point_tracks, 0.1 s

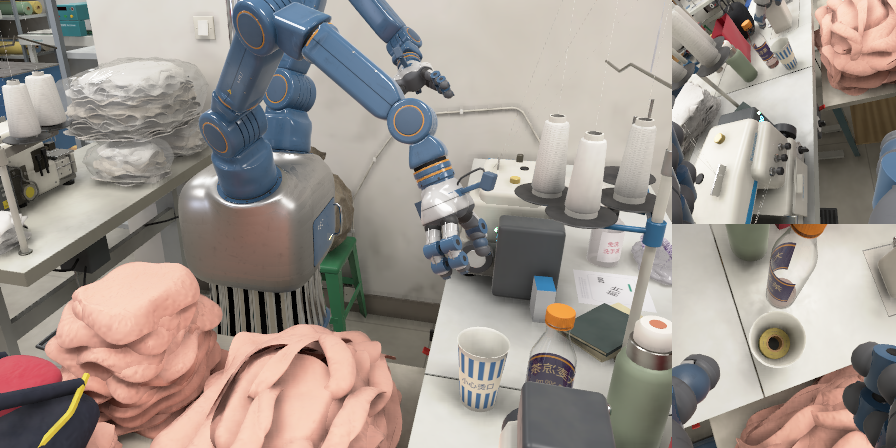R 201 44 883, 37 93 -3, -61 22 -76, 79, tips 0 -52 116, 15 50 117, -15 51 118. L 191 -293 1346, 7 78 -62, -89 33 32, 115, tips 0 72 116, 15 -71 117, -15 -71 117. Camera 670, -2 -91 -42
0: (435.7, 179.7, 0.887)
1: (478.7, 243.8, 0.921)
2: (450.6, 260.6, 0.845)
3: (0.000, -0.052, 0.116)
4: (0.015, 0.050, 0.117)
5: (-0.015, 0.051, 0.118)
10: (408.8, 67.1, 1.421)
11: (390.0, 109.5, 1.368)
12: (443.6, 86.4, 1.325)
13: (0.000, 0.072, 0.116)
14: (0.015, -0.071, 0.117)
15: (-0.015, -0.071, 0.117)

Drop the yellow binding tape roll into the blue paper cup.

done
